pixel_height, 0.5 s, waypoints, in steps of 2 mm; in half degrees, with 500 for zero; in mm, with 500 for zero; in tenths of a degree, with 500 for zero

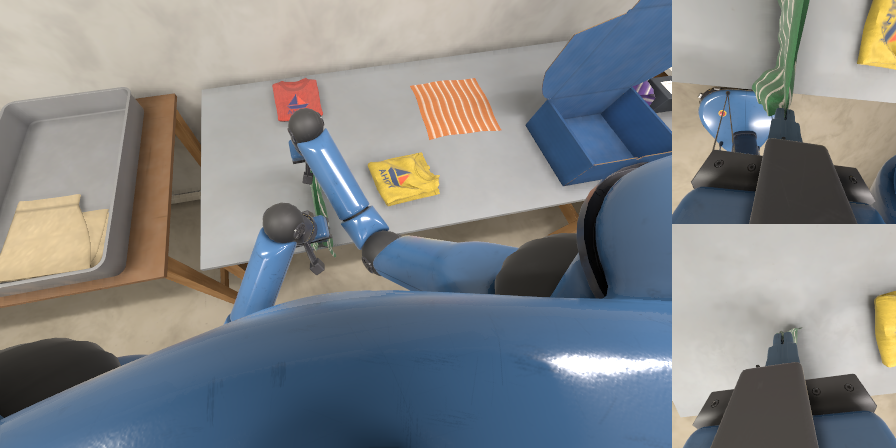R -76 664 491, -5 95 29, 98 -1 20, 2. L -38 669 256, 26 94 23, 94 -30 16, 2. Base. Camera 1594, 0 92 40, 100 0 0

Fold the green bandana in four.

R298172444495502491502 L308244442499499503502 B500500500
